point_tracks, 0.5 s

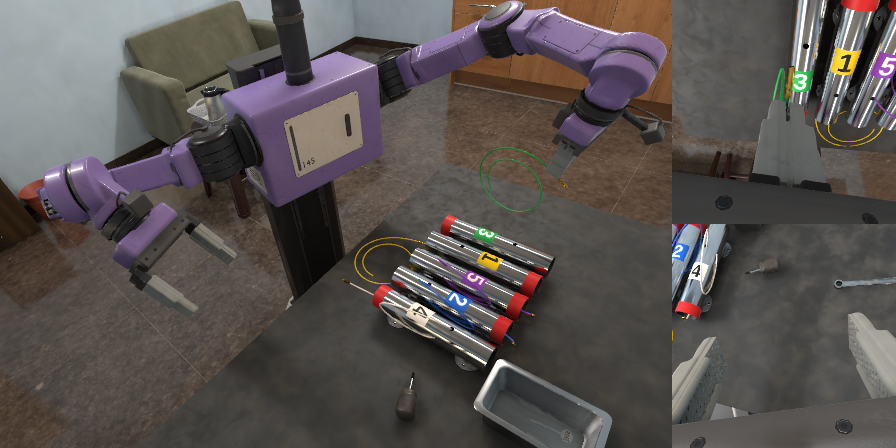R -189 83 602, 75 63 21, -35 65 -68, 94. L 413 -105 761, -5 60 80, -74 52 -43, 1. Base. Camera 737, -13 -75 -65
0: (137.5, 228.6, 0.577)
1: (227.2, 252.4, 0.641)
2: (183.7, 309.8, 0.563)
10: (591.7, 114.7, 0.665)
11: (553.4, 169.5, 0.757)
12: (559.1, 164.3, 0.766)
base: (0.000, 0.000, 0.000)

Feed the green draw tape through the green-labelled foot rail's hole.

0: (137.4, 228.6, 0.577)
1: (227.2, 252.3, 0.641)
2: (183.6, 309.7, 0.563)
10: (562.0, 123.7, 0.671)
11: (532.3, 167.5, 0.777)
12: (542.8, 165.7, 0.776)
